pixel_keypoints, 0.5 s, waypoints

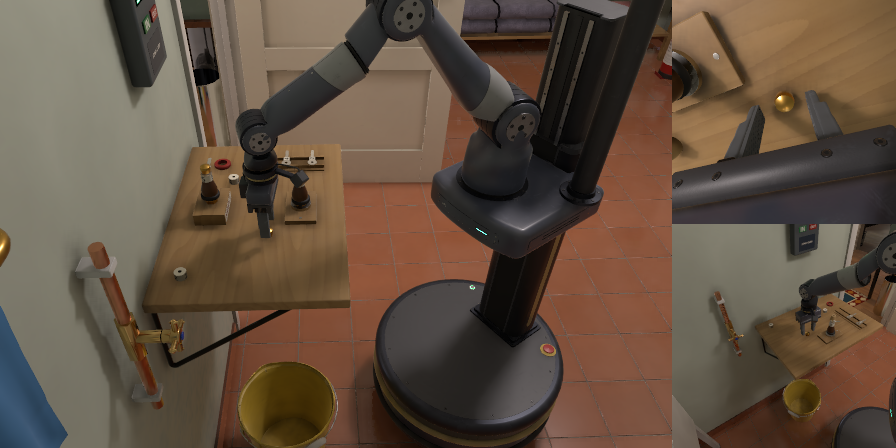R -147 -1 1162, 1 76 65, -5 65 -76, 48. Base. Camera 783, -1 -76 -65

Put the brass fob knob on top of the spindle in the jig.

R426438510434491509429521509 B500500500
